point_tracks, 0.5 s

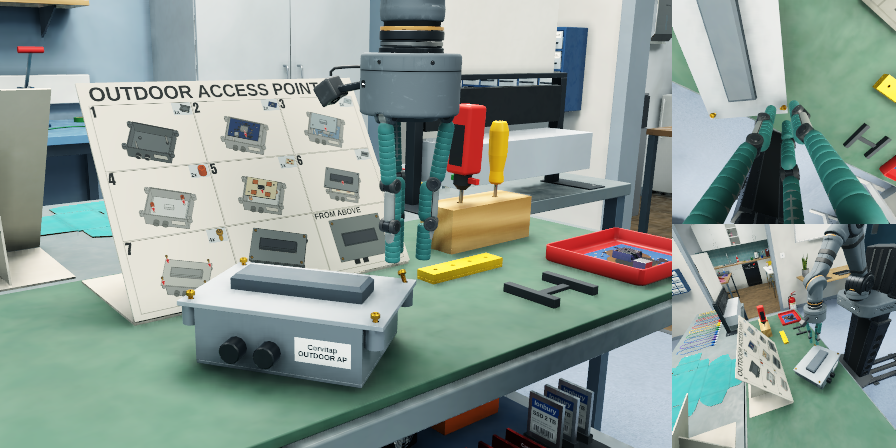R 72 23 742, -1 97 24, -33 -23 92, 24. Camera 314, 1 -97 -24
0: (407.3, 131.0, 0.714)
1: (412.2, 250.4, 0.722)
2: (394.7, 239.5, 0.763)

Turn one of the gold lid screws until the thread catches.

0: (405.6, 148.0, 0.719)
1: (410.2, 265.3, 0.730)
2: (393.5, 256.0, 0.764)
